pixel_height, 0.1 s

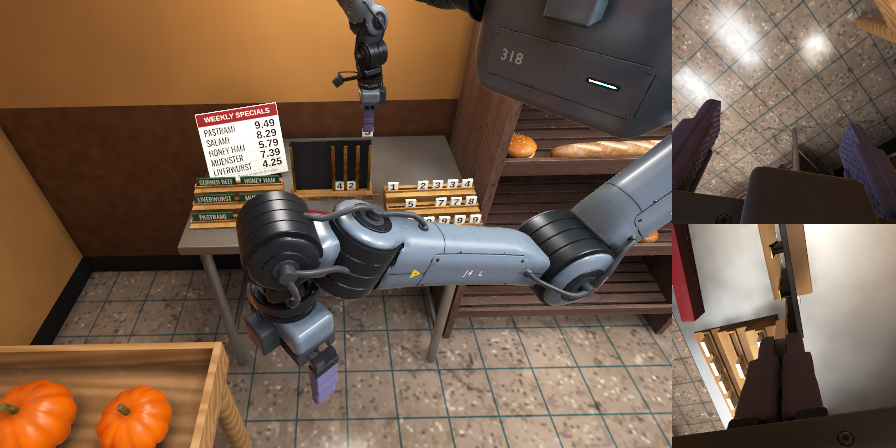R 83 598 1077, 0 100 0, -1 0 100, 7. L -56 466 261, 0 100 0, -65 0 76, 94. Base. Camera 857, -1 68 74, 100 2 0

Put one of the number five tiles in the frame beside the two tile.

R363127251500500500493 L296358392 B500500500
